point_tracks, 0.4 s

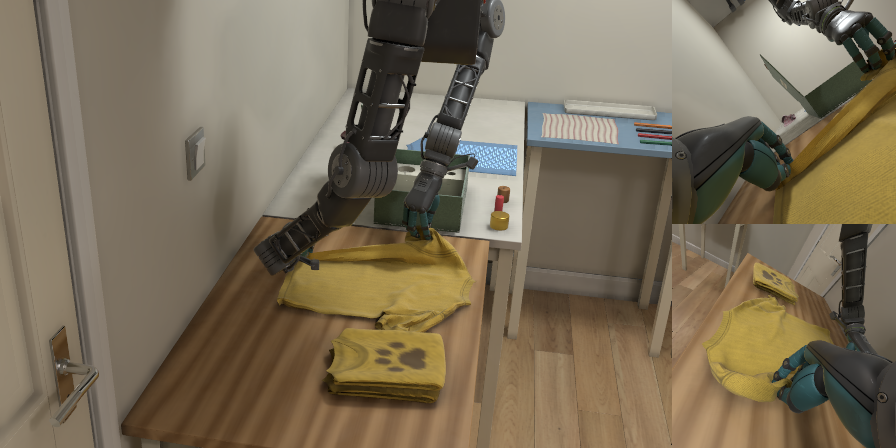R 211 19 2015, 4 86 51, -60 43 -68, 0, tips 17 50 121, 30 55 125, 4 57 126, -13 51 122. L -73 71 1998, 10 50 86, -18 86 -47, 0, tips 16 -49 120, 24 -57 125, 3 -55 124, -12 -52 122. Base. Camera 965, 2 -90 -44
0: (424.1, 186.7, 1.954)
1: (425.4, 229.3, 2.022)
2: (421.0, 232.9, 2.008)
3: (0.017, 0.050, 0.121)
4: (0.030, 0.055, 0.125)
5: (0.004, 0.057, 0.126)
6: (-0.013, 0.051, 0.122)
10: (296.8, 228.0, 1.894)
11: (303.1, 256.7, 1.993)
12: (304.8, 249.2, 2.002)
13: (0.016, -0.049, 0.120)
14: (0.024, -0.057, 0.125)
15: (0.003, -0.055, 0.124)
16: (-0.012, -0.052, 0.122)
base: (0.000, 0.000, 0.000)

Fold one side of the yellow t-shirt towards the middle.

0: (423.8, 187.6, 1.948)
1: (425.2, 229.9, 2.017)
2: (421.1, 233.7, 2.003)
3: (0.020, 0.075, 0.105)
4: (0.020, 0.037, 0.116)
5: (0.005, 0.045, 0.120)
10: (296.7, 228.0, 1.894)
11: (303.0, 256.7, 1.993)
12: (304.7, 249.3, 2.002)
13: (0.020, -0.074, 0.105)
14: (0.019, -0.036, 0.115)
15: (0.004, -0.046, 0.119)
